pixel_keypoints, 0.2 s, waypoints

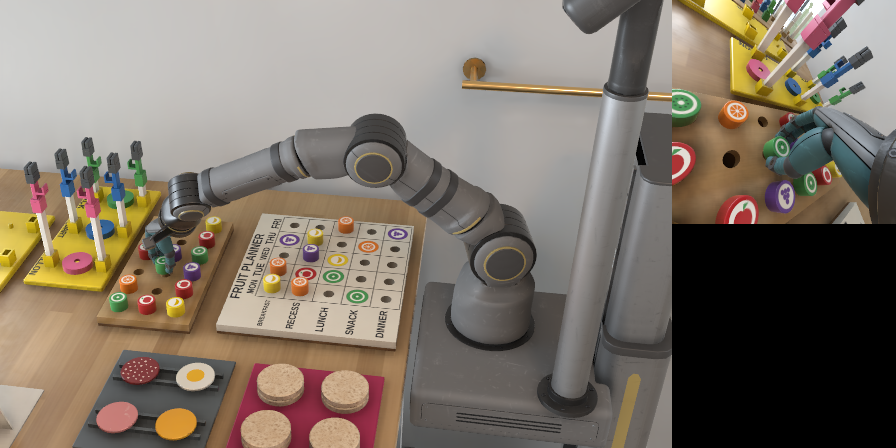R -305 69 1578, 1 83 56, -60 -45 66, 24, tips 13 22 104, 20 59 105, 5 59 105. Base. Camera 984, -1 -83 -56

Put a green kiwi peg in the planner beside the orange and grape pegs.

R325449491337541495329530488t500509498i499494499m500494498 B500500500
